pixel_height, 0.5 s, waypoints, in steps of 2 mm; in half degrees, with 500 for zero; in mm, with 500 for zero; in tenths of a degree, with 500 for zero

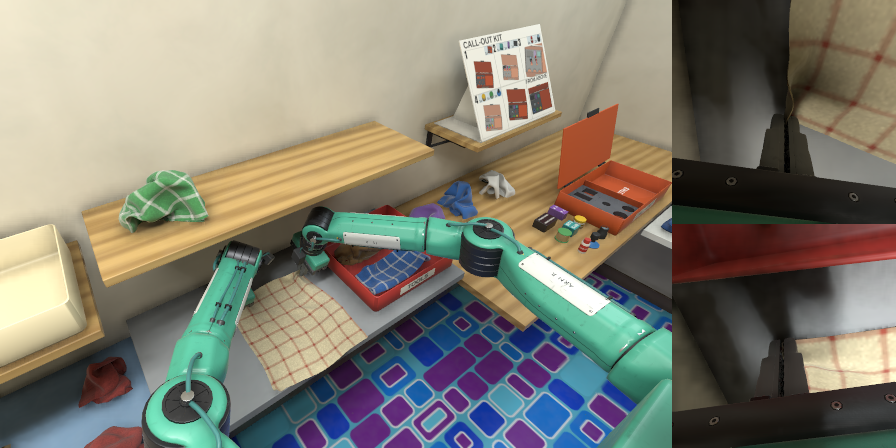R -100 741 747, -27 94 22, 56 34 -76, 2. L -276 739 620, -33 93 18, 56 34 -75, 2. Base. Camera 1605, 0 61 79, 100 1 0

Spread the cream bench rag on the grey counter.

R301268432500500500498 L228304432500500500501 B500500500
